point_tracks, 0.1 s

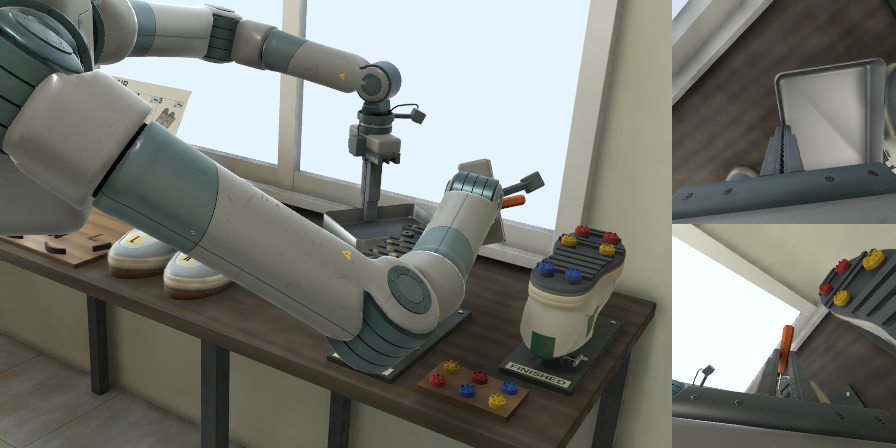R 265 -31 1381, 28 1 96, 18 98 -6, 16. L 64 -19 1573, -6 94 34, 41 33 -85, 2. Base. Camera 637, 6 -94 -33
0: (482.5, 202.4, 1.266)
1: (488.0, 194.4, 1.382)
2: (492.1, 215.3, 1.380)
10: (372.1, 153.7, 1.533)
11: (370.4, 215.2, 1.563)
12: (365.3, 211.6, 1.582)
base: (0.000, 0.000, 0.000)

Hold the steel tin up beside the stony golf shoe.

0: (469.9, 199.3, 1.277)
1: (477.4, 196.1, 1.392)
2: (479.6, 207.5, 1.391)
10: (372.1, 153.4, 1.532)
11: (370.1, 214.7, 1.564)
12: (365.5, 211.5, 1.581)
